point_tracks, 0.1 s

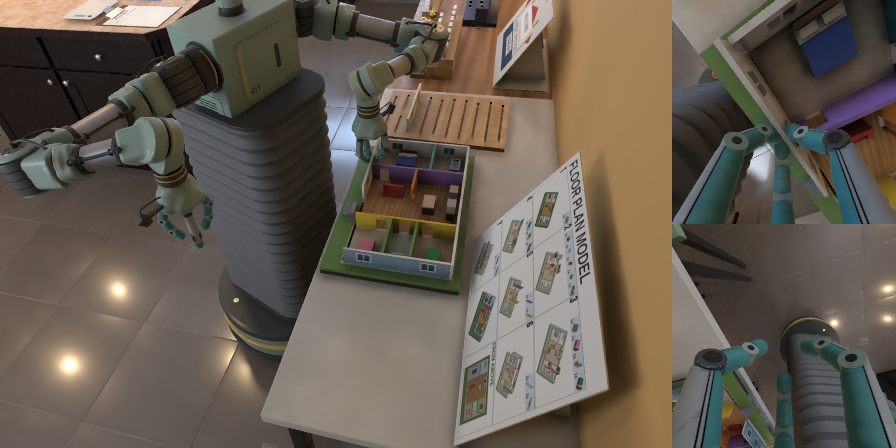R -298 19 1036, 7 70 71, -46 -60 65, 44, tips 0 -30 147, 26 15 147, -26 15 147. L 99 -185 1383, 10 69 72, 96 12 -25, 1, tips 0 10 145, 5 -6 143, -5 -6 143. Base. Camera 928, -8 -71 -70
0: (176.5, 189.1, 0.951)
1: (197.8, 241.5, 1.015)
2: (189.6, 222.9, 1.056)
3: (0.000, -0.030, 0.147)
4: (0.026, 0.015, 0.147)
5: (-0.026, 0.015, 0.147)
10: (368.2, 121.3, 1.297)
11: (374.0, 157.4, 1.380)
12: (366.7, 156.8, 1.385)
13: (0.000, 0.010, 0.145)
14: (0.005, -0.006, 0.143)
15: (-0.005, -0.006, 0.143)
base: (0.000, 0.000, 0.000)

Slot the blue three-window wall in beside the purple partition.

0: (176.5, 189.0, 0.951)
1: (197.8, 241.5, 1.015)
2: (189.6, 222.8, 1.056)
4: (0.025, 0.015, 0.147)
10: (368.2, 122.6, 1.301)
11: (377.4, 159.2, 1.381)
12: (363.2, 157.9, 1.391)
13: (0.000, -0.012, 0.130)
14: (-0.019, 0.011, 0.121)
15: (0.018, 0.011, 0.121)
